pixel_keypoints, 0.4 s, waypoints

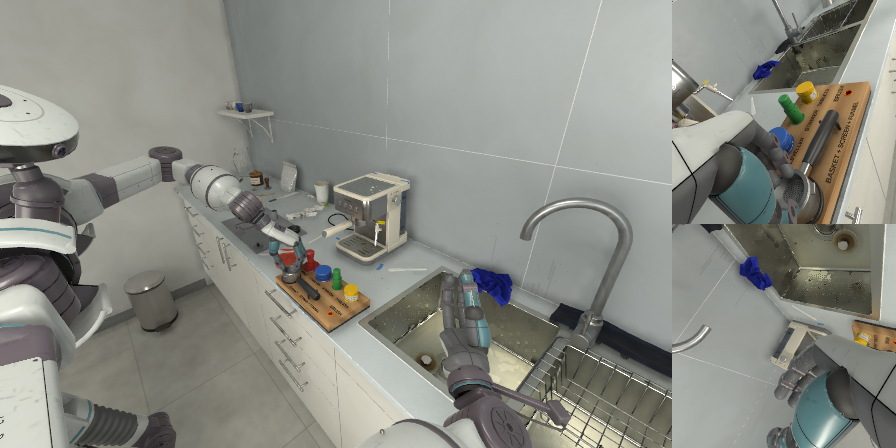R 238 111 578, 6 -95 31, 7 31 95, 36, tips 21 30 153, 34 86 155, 9 86 155. L -166 145 1076, 6 89 45, -100 5 4, 25, tips 21 -35 152, 33 -81 153, 9 -79 152. Base. Camera 696, -5 -89 -45

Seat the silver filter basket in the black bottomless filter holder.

R628686499628582499619587499t500500500m500500500 L448506488444552490460551489t500506502i500496501m500494502 B500500500
